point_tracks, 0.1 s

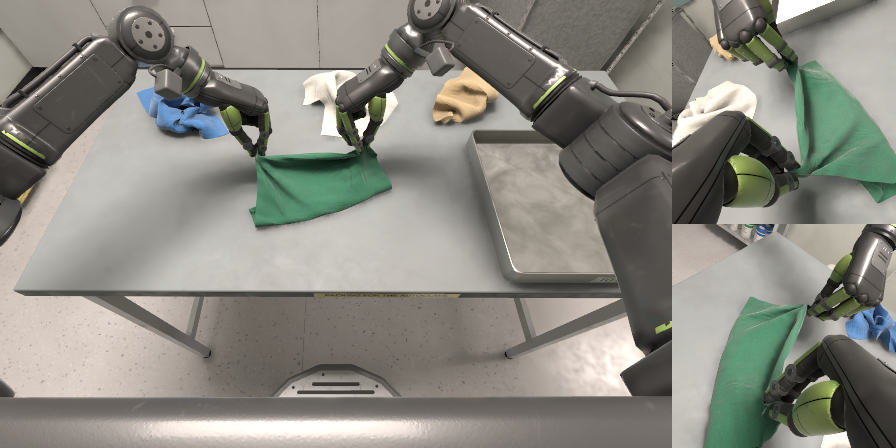R 42 -144 581, 3 67 74, -100 8 -3, 0, tips 15 39 125, 26 47 125, 7 49 126, -10 43 56, -22 42 51. L -145 -135 586, 4 67 74, -93 30 -22, 0, tips 15 -43 125, 24 -54 127, 6 -47 126, -10 -43 56, -22 -42 51. Base. Head 0 58. Camera 1326, 0 -53 -85
0: (360.5, 74.9, 0.492)
1: (364.2, 142.1, 0.582)
2: (353.1, 142.9, 0.581)
3: (0.015, 0.039, 0.125)
4: (0.026, 0.047, 0.125)
5: (0.007, 0.049, 0.126)
6: (-0.010, 0.043, 0.056)
7: (-0.022, 0.042, 0.051)
10: (236.5, 81.5, 0.497)
11: (248.8, 149.3, 0.583)
12: (259.8, 146.4, 0.588)
13: (0.015, -0.043, 0.125)
14: (0.024, -0.054, 0.127)
15: (0.006, -0.047, 0.126)
16: (-0.010, -0.043, 0.056)
17: (-0.022, -0.042, 0.051)
base: (0.000, 0.000, 0.000)
head: (-0.002, 1.013)

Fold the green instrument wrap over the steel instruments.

0: (361.8, 79.8, 0.483)
1: (364.6, 146.0, 0.576)
2: (353.4, 146.7, 0.575)
3: (0.019, 0.071, 0.110)
4: (0.019, 0.035, 0.119)
5: (0.005, 0.034, 0.116)
7: (-0.021, 0.042, 0.051)
10: (234.0, 89.0, 0.479)
11: (247.3, 156.4, 0.568)
12: (258.4, 153.2, 0.573)
13: (0.018, -0.073, 0.110)
14: (0.020, -0.036, 0.119)
15: (0.005, -0.033, 0.117)
16: (-0.011, -0.043, 0.056)
